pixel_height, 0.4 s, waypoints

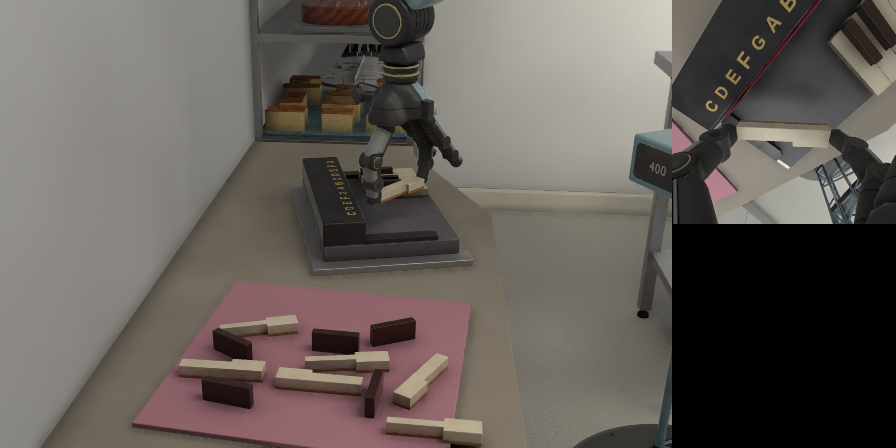R 107 488 1357, 1 100 2, 69 -2 73, 106, tips 0 -66 176, 30 126 155, 0 63 179, -30 123 158. Base. Camera 610, 0 39 92, 100 0 0

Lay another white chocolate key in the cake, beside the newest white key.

R400167112501567499485t500504500i500500500m500494500r500502498 B500500500
